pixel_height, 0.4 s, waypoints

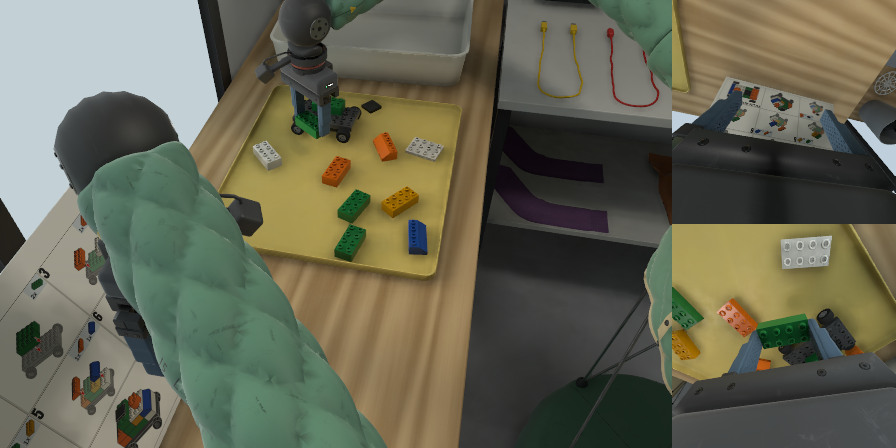R -65 697 936, 0 100 0, -66 0 75, 62. L -170 492 349, 0 100 0, -20 0 -98, 110. Camera 780, -2 73 69, 100 3 0

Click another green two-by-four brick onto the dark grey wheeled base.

R320098088500447500488 L179311288
